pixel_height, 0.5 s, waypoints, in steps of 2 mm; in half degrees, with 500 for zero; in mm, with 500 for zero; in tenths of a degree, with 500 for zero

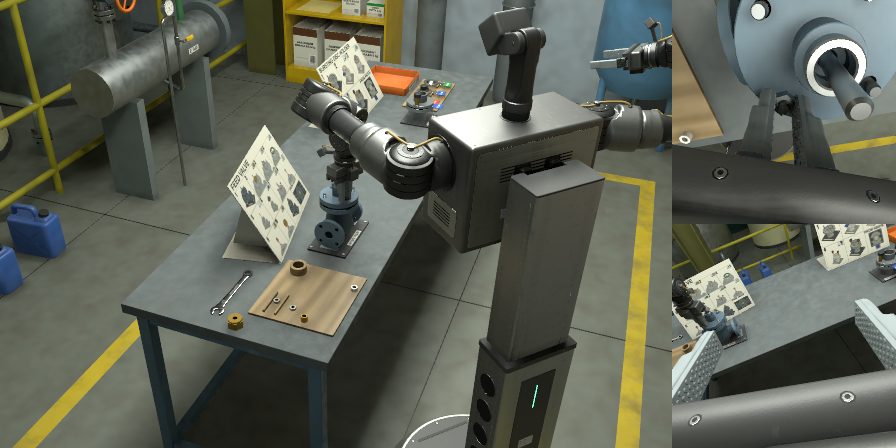R 749 725 1936, -79 29 54, 57 4 82, 110. L 22 1140 1875, 0 100 0, 74 0 67, 16. Base. Camera 2118, 0 55 83, 100 0 0

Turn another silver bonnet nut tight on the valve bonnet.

R601059697 L344196490500635500484 B500500500
